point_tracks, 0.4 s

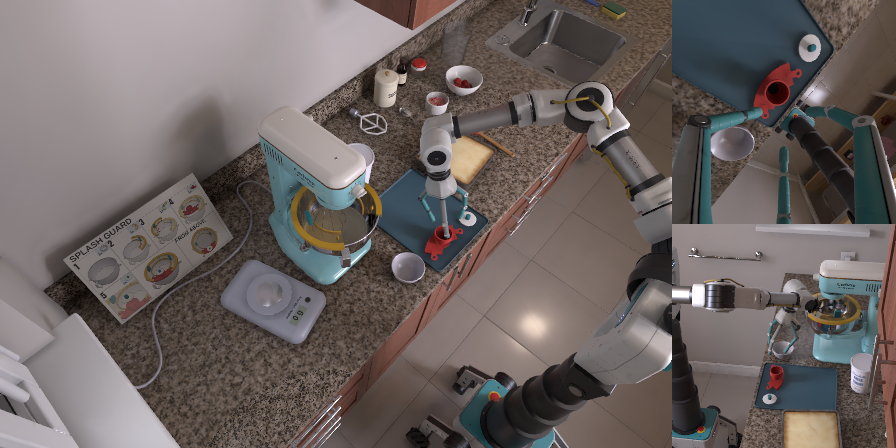R 329 -3 1378, 26 64 72, 78 29 -55, 76, tips 0 -44 199, 38 22 199, -38 22 199. Base. Camera 1296, 0 -56 -83
0: (441.4, 194.3, 1.292)
1: (431.0, 217.3, 1.405)
2: (460.3, 226.7, 1.352)
3: (0.000, -0.044, 0.199)
4: (0.038, 0.022, 0.199)
5: (-0.038, 0.022, 0.199)
base: (0.000, 0.000, 0.000)

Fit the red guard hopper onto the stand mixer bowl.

0: (442.7, 198.6, 1.365)
1: (431.6, 220.6, 1.476)
2: (457.1, 233.1, 1.418)
4: (0.039, 0.022, 0.199)
5: (-0.039, 0.022, 0.199)
